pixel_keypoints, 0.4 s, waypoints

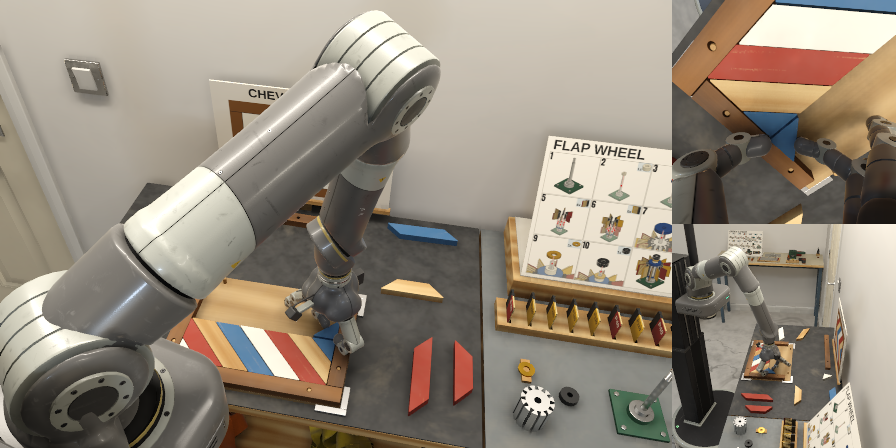R -9 217 1099, -4 71 70, -58 -59 57, 27, tips 0 -27 158, 30 111 168, 0 23 160, -30 116 164. Base. Camera 1794, 3 -73 -69

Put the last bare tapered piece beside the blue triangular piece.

R497605500503676497486645503t500494500i500510493m500507500r500506495 B500500500
